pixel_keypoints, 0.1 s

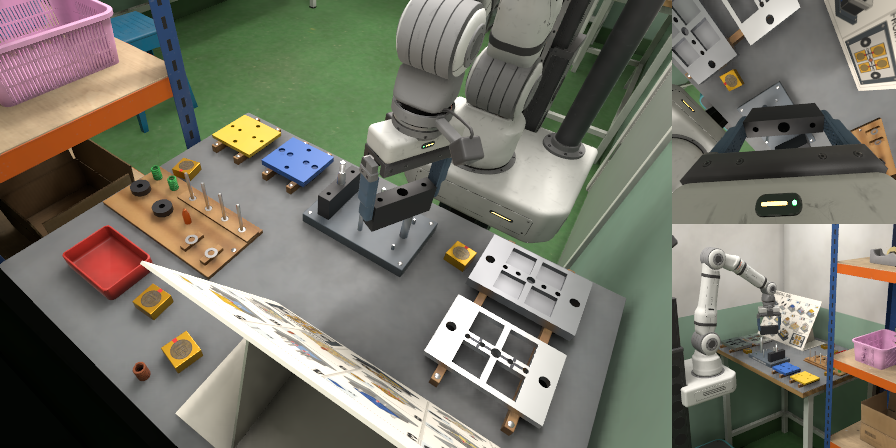R 89 -36 573, -6 67 74, -88 31 -36, 100. Camera 545, 6 -67 -74

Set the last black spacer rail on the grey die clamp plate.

R596318526599407531551456512
